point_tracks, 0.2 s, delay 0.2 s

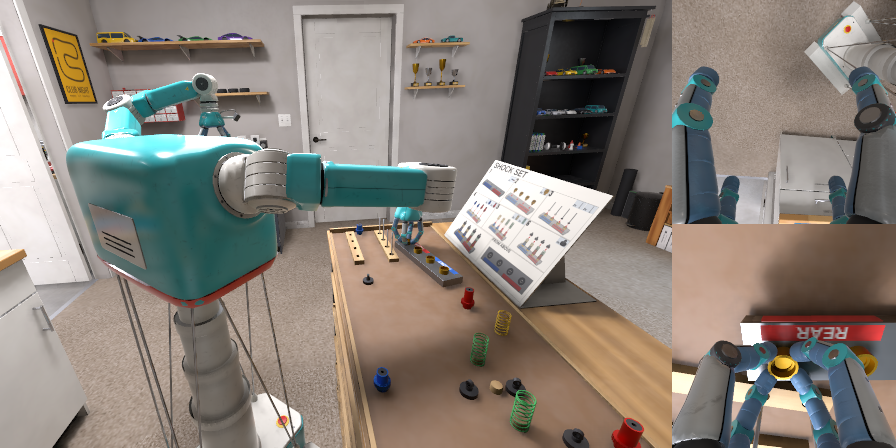R 228 51 985, 4 93 37, -45 35 -82, 21, tips 0 -17 122, 16 0 123, 0 17 122, -18 0 122. L -438 -276 1127, 3 93 36, 83 18 -52, 126, tips 0 73 123, 73 0 123, 0 -73 123, -73 0 123. Base. Camera 1327, -4 -93 -37
0: (408.0, 203.2, 0.941)
1: (407.9, 236.4, 1.002)
2: (404.6, 241.4, 0.968)
3: (0.000, -0.017, 0.122)
4: (0.016, 0.000, 0.123)
5: (0.000, 0.017, 0.122)
6: (-0.018, 0.000, 0.122)
10: (209.4, 112.7, 1.083)
11: (228.3, 148.5, 1.089)
12: (203.2, 146.6, 1.165)
13: (0.000, 0.073, 0.123)
14: (0.073, 0.000, 0.123)
15: (0.000, -0.073, 0.123)
16: (-0.073, 0.000, 0.123)
base: (0.000, 0.000, 0.000)

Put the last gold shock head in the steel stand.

0: (408.3, 192.2, 0.928)
1: (408.5, 226.2, 0.992)
2: (404.5, 231.7, 0.952)
3: (0.000, -0.020, 0.122)
4: (0.019, 0.000, 0.123)
5: (0.000, 0.021, 0.122)
6: (-0.022, 0.000, 0.122)
10: (209.4, 112.7, 1.083)
11: (228.2, 148.5, 1.089)
12: (203.1, 146.6, 1.165)
